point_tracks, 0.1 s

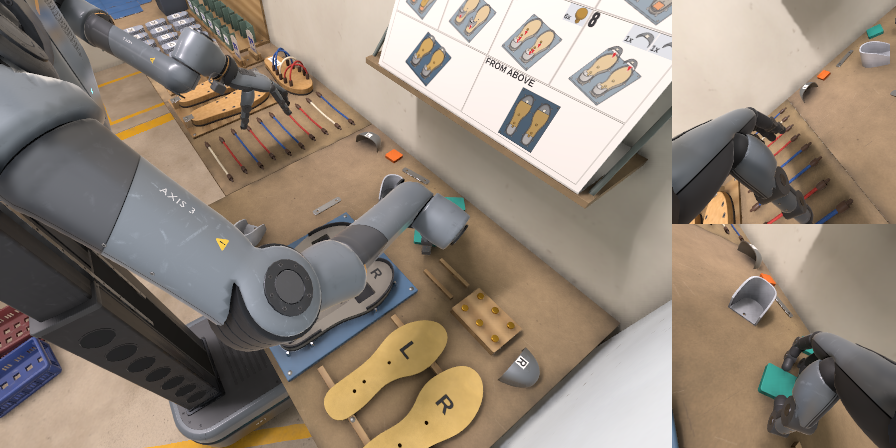R 211 30 810, 7 60 80, 36 -76 54, 20, tips 18 20 107, 26 71 109, 6 44 72, -13 40 64. L -180 -274 908, 6 61 79, -86 44 -27, 96, tips 17 13 122, 29 -106 123, 6 -107 125, -18 -107 121. Base. Camera 1529, -6 -60 -79
0: (436.5, 202.1, 0.714)
1: (426.0, 243.4, 0.799)
2: (429.8, 229.5, 0.820)
3: (0.018, 0.020, 0.107)
4: (0.026, 0.071, 0.109)
5: (0.006, 0.044, 0.072)
6: (-0.013, 0.040, 0.064)
10: (253.2, 70.8, 0.813)
11: (243.2, 123.5, 0.892)
12: (284.8, 107.5, 0.924)
13: (0.017, 0.013, 0.122)
14: (0.029, -0.106, 0.123)
15: (0.006, -0.107, 0.125)
16: (-0.018, -0.107, 0.121)
base: (0.000, 0.000, 0.000)

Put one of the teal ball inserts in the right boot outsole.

0: (436.4, 202.3, 0.714)
1: (426.7, 240.8, 0.803)
2: (429.1, 232.2, 0.817)
3: (0.018, 0.023, 0.106)
4: (0.026, 0.066, 0.108)
5: (0.006, 0.044, 0.069)
6: (-0.013, 0.040, 0.061)
